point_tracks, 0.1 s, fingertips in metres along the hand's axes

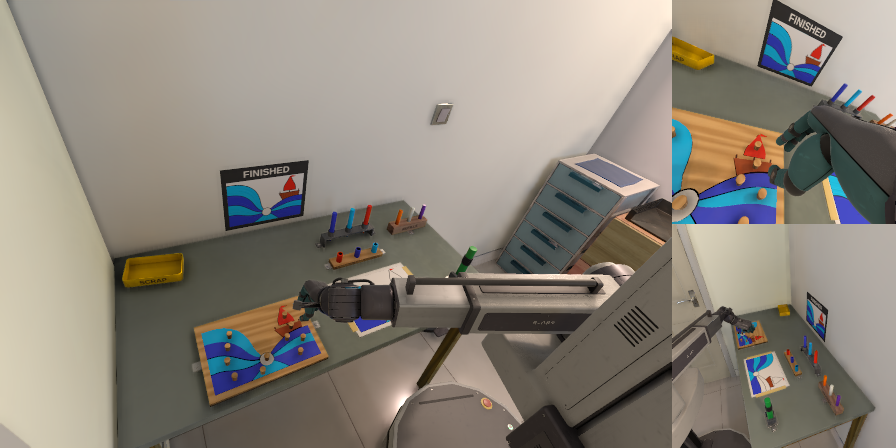R -90 230 887, -39 72 58, -14 -67 73, 30, tips 15 26 122, 23 71 124, 7 70 123, -8 31 78, -18 32 70. Base. Camera 851, 14 -77 -62
0: (317.8, 281.2, 0.818)
1: (302.2, 316.9, 0.869)
2: (301.0, 300.9, 0.906)
3 thumb: (0.015, 0.026, 0.122)
4 index: (0.023, 0.071, 0.124)
5 middle: (0.007, 0.070, 0.123)
6 ring: (-0.008, 0.031, 0.078)
7 little: (-0.018, 0.032, 0.070)
base: (0.000, 0.000, 0.000)

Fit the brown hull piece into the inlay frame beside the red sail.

0: (325.2, 280.4, 0.812)
1: (309.1, 316.5, 0.863)
2: (307.6, 300.2, 0.900)
3 thumb: (0.015, 0.025, 0.122)
6 ring: (-0.008, 0.031, 0.077)
7 little: (-0.018, 0.032, 0.071)
